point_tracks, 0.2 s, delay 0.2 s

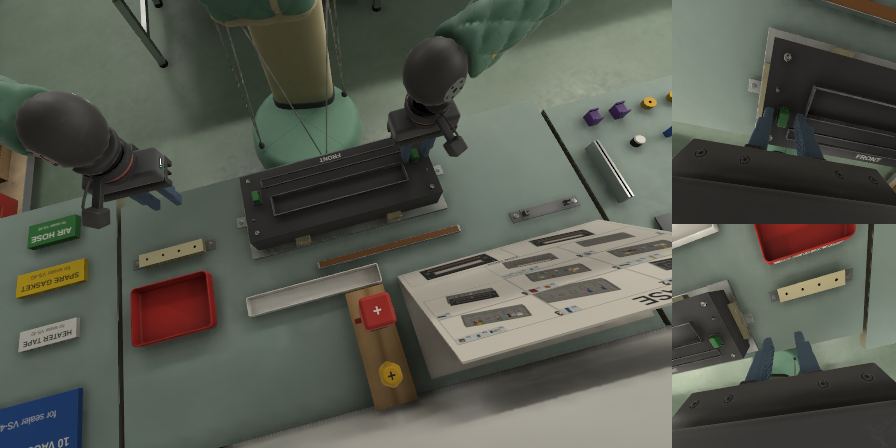R -307 -42 592, 9 34 94, -97 23 1, 30. L 158 -142 657, 9 34 94, -97 26 0, 30. Camera 665, -8 -34 -94
0: (116.6, 166.1, 0.480)
1: (177.4, 196.4, 0.592)
2: (150.7, 202.8, 0.592)
10: (423.5, 112.4, 0.545)
11: (402.1, 154.9, 0.657)
12: (426.1, 148.4, 0.657)

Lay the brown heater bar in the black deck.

0: (116.8, 166.3, 0.479)
1: (177.6, 196.5, 0.591)
2: (150.8, 202.9, 0.592)
10: (423.6, 111.3, 0.541)
11: (402.1, 154.1, 0.654)
12: (426.4, 147.6, 0.653)
